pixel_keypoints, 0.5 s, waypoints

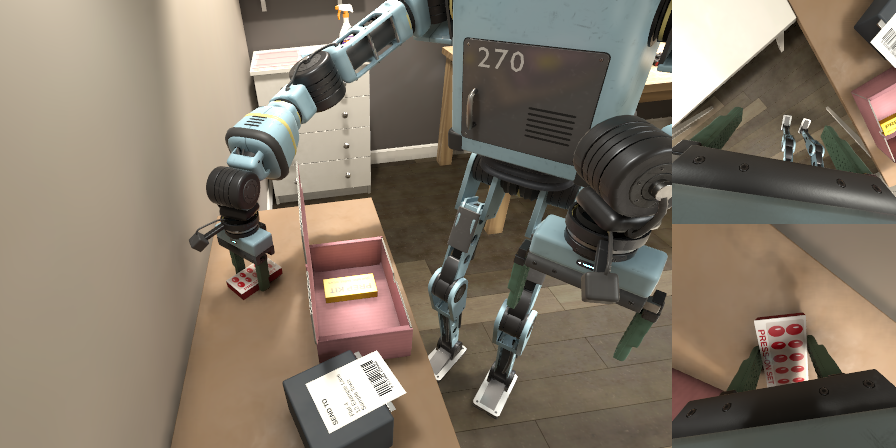R -171 109 819, 4 82 56, -79 -32 52, 59. L 273 115 477, 6 80 60, -74 -36 57, 110. Base. Camera 579, -6 -80 -60

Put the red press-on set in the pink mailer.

R396439482420527483400507487 L759526500
